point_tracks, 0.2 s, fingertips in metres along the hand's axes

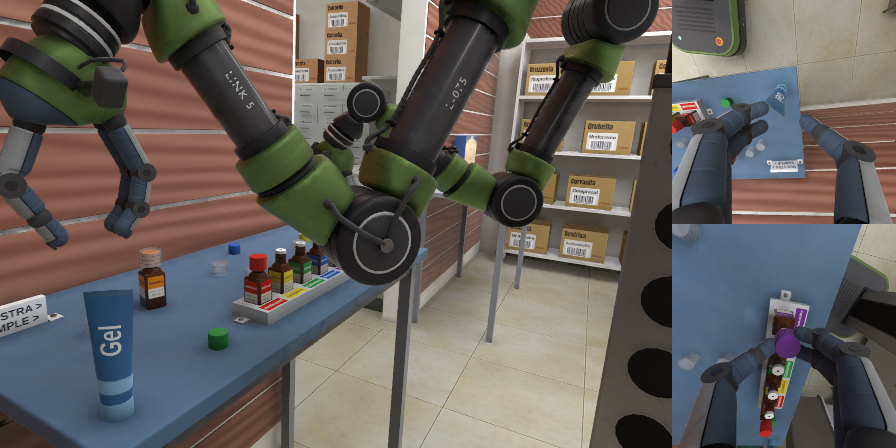R -7 -14 907, 2 98 20, 97 3 -25, 17, tips 0 -16 144, 12 19 146, -12 18 146. L -220 -1 394, 1 96 27, -68 20 -70, 34, tips 0 26 146, 12 -25 147, -12 -25 147. Base. Camera 1091, 4 -98 -22
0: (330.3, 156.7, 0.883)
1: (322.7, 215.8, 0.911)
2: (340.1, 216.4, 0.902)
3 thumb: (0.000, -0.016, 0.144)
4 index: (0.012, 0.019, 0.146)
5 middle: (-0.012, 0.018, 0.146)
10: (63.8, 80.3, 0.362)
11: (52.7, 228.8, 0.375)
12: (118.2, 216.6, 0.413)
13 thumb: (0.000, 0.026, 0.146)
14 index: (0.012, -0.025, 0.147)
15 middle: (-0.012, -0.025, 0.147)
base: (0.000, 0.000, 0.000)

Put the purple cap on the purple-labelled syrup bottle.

0: (330.2, 157.0, 0.883)
1: (326.0, 216.3, 0.909)
2: (336.5, 216.6, 0.904)
3 thumb: (0.000, 0.002, 0.137)
4 index: (0.012, 0.003, 0.140)
5 middle: (-0.012, 0.004, 0.141)
10: (64.6, 81.7, 0.362)
11: (53.3, 230.0, 0.375)
12: (118.9, 217.7, 0.413)
